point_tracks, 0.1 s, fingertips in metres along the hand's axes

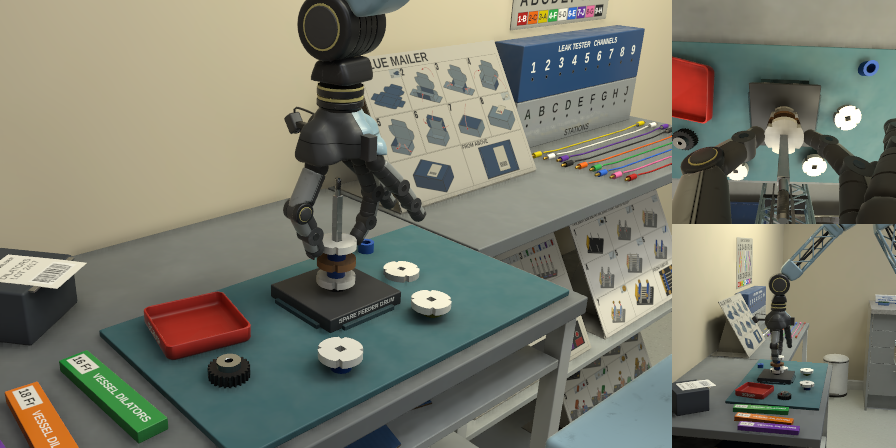R 1 15 1002, -2 93 38, 77 -23 60, 50, tips 0 -38 176, 30 124 157, 0 36 178, -30 124 157. Camera 505, 2 -92 -38
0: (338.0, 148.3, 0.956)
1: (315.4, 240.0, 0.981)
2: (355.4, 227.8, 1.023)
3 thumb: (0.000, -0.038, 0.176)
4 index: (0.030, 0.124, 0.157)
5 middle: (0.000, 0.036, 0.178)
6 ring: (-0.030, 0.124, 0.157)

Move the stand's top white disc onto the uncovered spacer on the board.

0: (338.7, 146.9, 0.955)
1: (320.7, 237.3, 0.985)
2: (351.8, 227.8, 1.017)
3 thumb: (0.000, -0.030, 0.173)
4 index: (0.030, 0.119, 0.161)
5 middle: (0.000, 0.023, 0.174)
6 ring: (-0.030, 0.119, 0.162)
